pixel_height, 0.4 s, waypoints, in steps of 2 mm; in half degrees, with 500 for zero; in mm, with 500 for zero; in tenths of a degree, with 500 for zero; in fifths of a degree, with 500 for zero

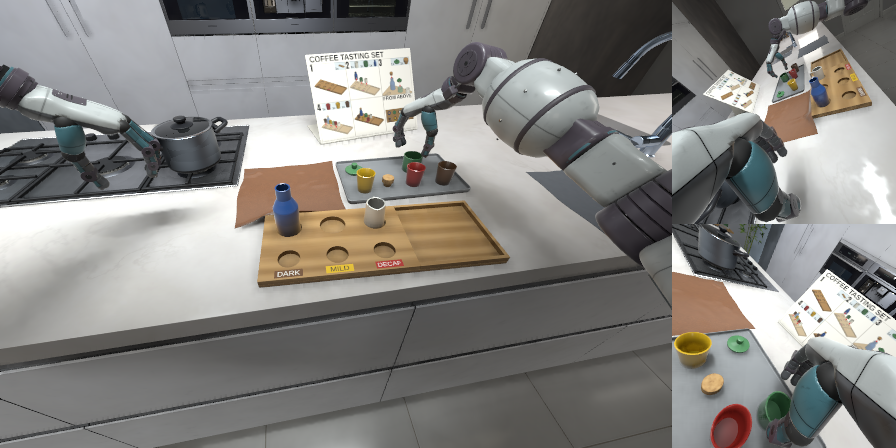R 229 353 745, 1 100 -1, -65 1 76, 70, tips 22 13 153, 30 103 155, 6 103 155. L -425 281 466, 0 100 0, -82 0 -58, 64, tips 22 -16 153, 30 -101 154, 6 -100 154. Base. Head 0 42. Camera 1360, 0 67 74, 100 0 0

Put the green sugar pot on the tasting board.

R410159480500500500501t500500500i500500500m500500500 L125173540500500500499t500500500i500500500m500500500 B500500500
